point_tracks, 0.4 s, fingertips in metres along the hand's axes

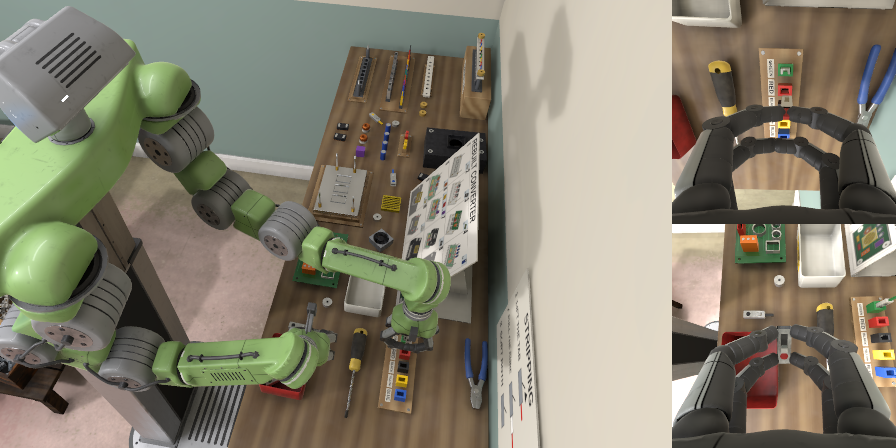R -46 257 1116, 12 9 99, 98 14 -13, 10, tips 18 -13 146, 18 14 146, -18 13 146, -18 -14 145. L 160 263 1124, -1 63 78, 98 15 -11, 0, tips 18 10 131, 18 -6 131, -18 -15 127, -18 -4 127. Base. Camera 1990, 0 -63 -78
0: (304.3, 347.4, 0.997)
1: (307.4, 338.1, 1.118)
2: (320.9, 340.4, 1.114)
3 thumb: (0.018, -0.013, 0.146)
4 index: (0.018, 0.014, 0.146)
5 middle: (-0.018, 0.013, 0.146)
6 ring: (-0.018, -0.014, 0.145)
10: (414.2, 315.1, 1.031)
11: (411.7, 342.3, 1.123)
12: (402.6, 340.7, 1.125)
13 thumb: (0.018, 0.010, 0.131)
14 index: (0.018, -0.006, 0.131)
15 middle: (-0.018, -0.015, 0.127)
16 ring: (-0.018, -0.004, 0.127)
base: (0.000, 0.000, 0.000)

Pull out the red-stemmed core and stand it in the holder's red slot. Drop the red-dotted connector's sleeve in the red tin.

0: (279.7, 338.4, 1.002)
1: (285.3, 339.0, 1.119)
2: (294.1, 340.5, 1.117)
3 thumb: (0.017, 0.011, 0.133)
4 index: (0.020, -0.021, 0.126)
5 middle: (-0.016, -0.021, 0.126)
6 ring: (-0.016, 0.020, 0.126)
10: (411.8, 321.5, 1.054)
11: (410.0, 347.6, 1.146)
12: (401.2, 346.1, 1.148)
13 thumb: (0.018, -0.005, 0.120)
14 index: (0.018, 0.017, 0.113)
15 middle: (-0.018, -0.001, 0.119)
16 ring: (-0.018, -0.017, 0.115)
base: (0.000, 0.000, -0.001)
